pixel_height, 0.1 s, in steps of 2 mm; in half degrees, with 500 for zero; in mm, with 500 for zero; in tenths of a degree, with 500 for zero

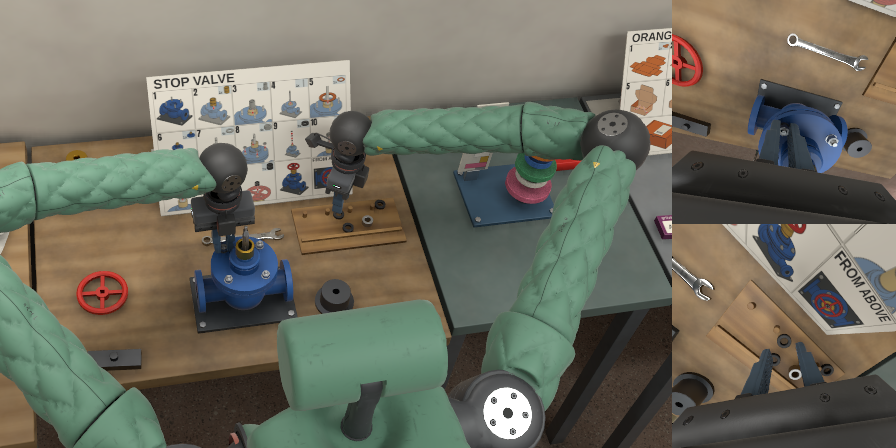R 163 1596 1301, -1 100 0, 34 0 94, 33. L -72 1511 1104, 2 100 -7, 97 0 25, 12. Base. Camera 2437, 8 79 61, 100 -10 0

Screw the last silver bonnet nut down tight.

R340199420 L223243463501530500515 B500500500
